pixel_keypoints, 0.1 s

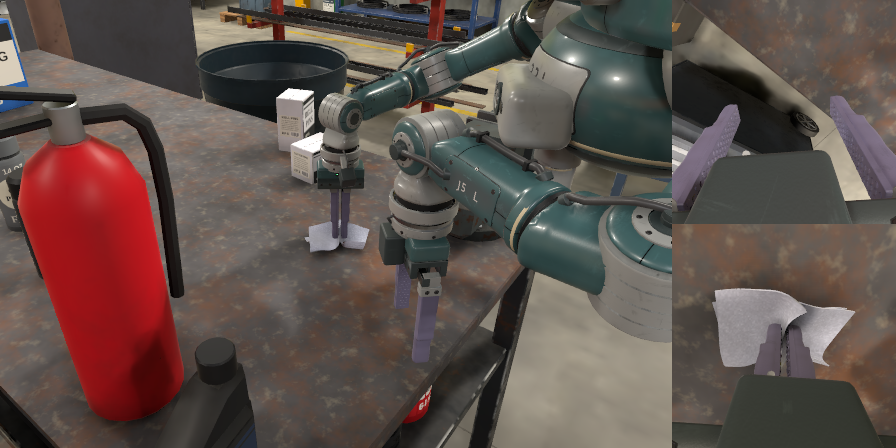R 7 13 993, -1 85 52, 100 -2 4, 5. L 88 117 627, -1 85 53, -13 -52 84, 80. Camera 1440, 1 -85 -53

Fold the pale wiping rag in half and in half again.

R503400483495489484511488484 L582520500
